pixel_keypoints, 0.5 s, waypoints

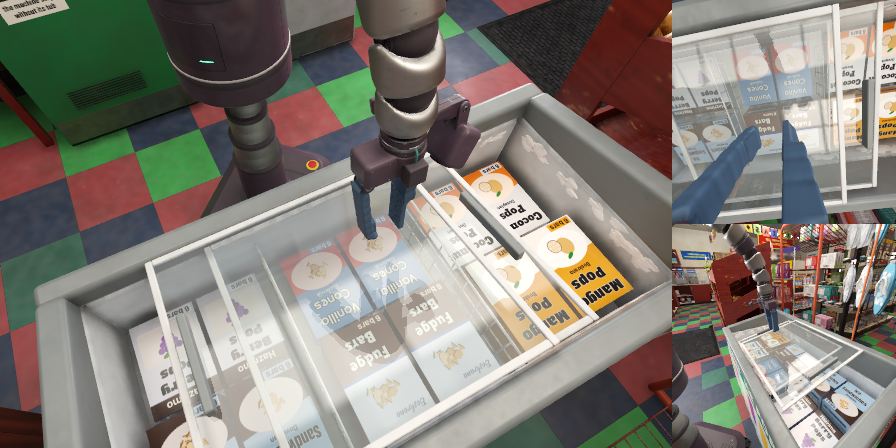R 99 -10 742, 4 58 81, 89 -39 24, 40. Camera 1540, 0 -49 -87

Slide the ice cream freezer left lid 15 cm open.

R655360598630446579656428577
